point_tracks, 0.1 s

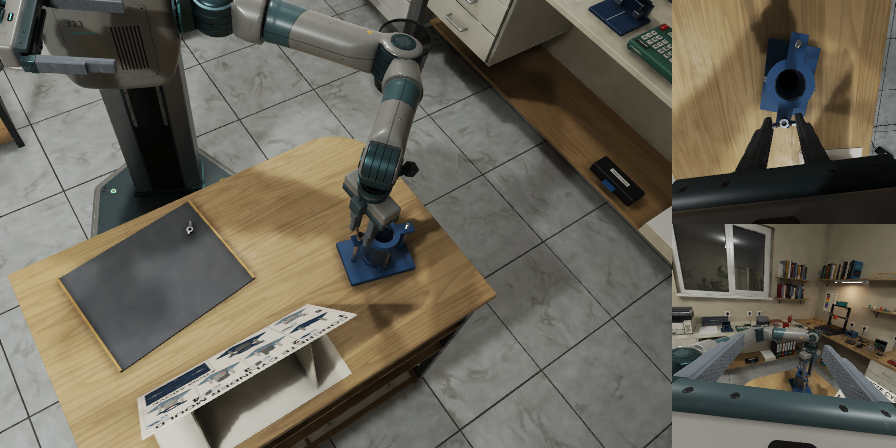R -379 -321 960, 98 1 19, 8 89 -46, 128. L 58 19 1279, -10 51 85, 60 71 -36, 37. Base. Camera 2052, 10 -51 -85
0: (35.1, 28.8, 0.937)
1: (115.8, 2.9, 0.994)
2: (107.3, 67.1, 0.926)
10: (368.7, 202.7, 1.176)
11: (368.7, 240.7, 1.269)
12: (353.0, 222.7, 1.289)
base: (0.000, 0.000, 0.000)

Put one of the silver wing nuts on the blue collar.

0: (35.2, 28.9, 0.937)
1: (115.9, 3.0, 0.994)
2: (107.4, 67.2, 0.926)
10: (368.1, 202.9, 1.180)
11: (363.2, 235.0, 1.279)
12: (357.5, 228.5, 1.286)
